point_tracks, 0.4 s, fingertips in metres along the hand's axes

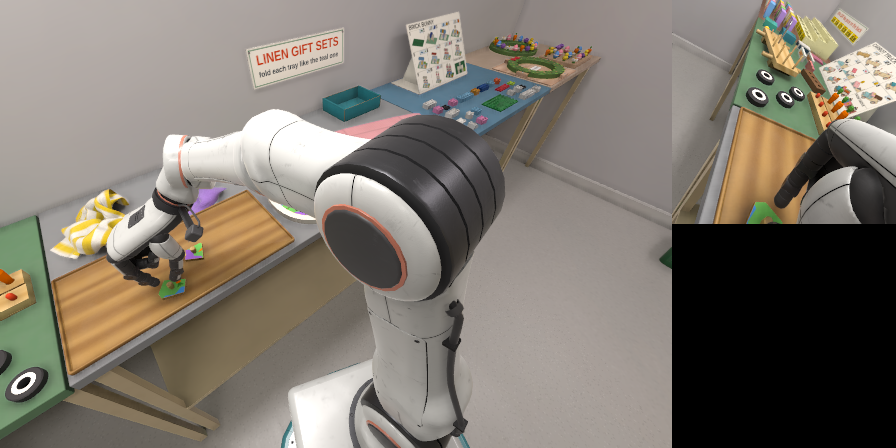R -375 115 608, -6 69 72, -94 21 -28, 7, tips 21 46 177, 22 87 179, 8 62 106, -14 57 94, -30 56 84. Base. Camera 583, 0 -68 -74
0: (137.2, 240.7, 0.521)
1: (169.0, 274.6, 0.611)
2: (155.3, 277.8, 0.604)
3 thumb: (0.021, 0.046, 0.177)
4 index: (0.022, 0.087, 0.179)
5 middle: (0.008, 0.062, 0.106)
6 ring: (-0.014, 0.057, 0.094)
7 little: (-0.030, 0.056, 0.084)
base: (0.000, 0.000, 0.000)

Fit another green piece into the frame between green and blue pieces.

0: (138.5, 242.3, 0.524)
1: (169.9, 275.8, 0.614)
2: (156.3, 279.0, 0.607)
3 thumb: (0.022, 0.046, 0.177)
